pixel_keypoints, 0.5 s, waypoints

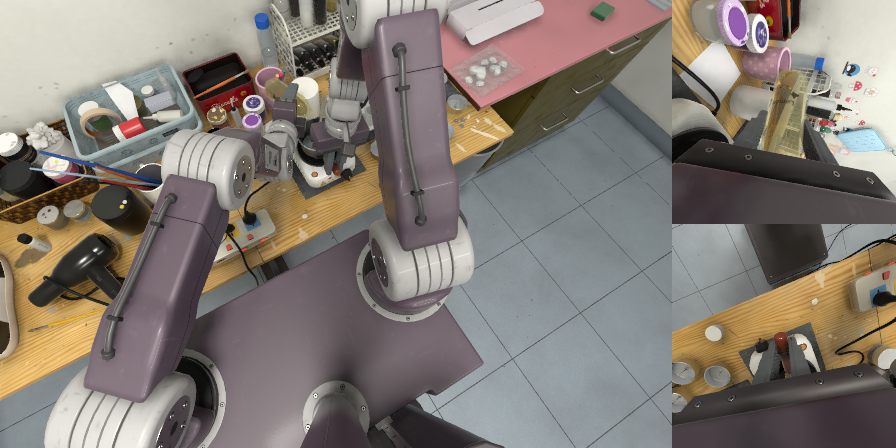R -6 -135 819, -11 42 90, -93 28 -24, 16. L -107 -308 857, 6 -73 68, 9 -67 -74, 53. Camera 820, 0 -39 -92

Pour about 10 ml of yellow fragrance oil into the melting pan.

R502365500500412497492416502 L449353500456296504456331495
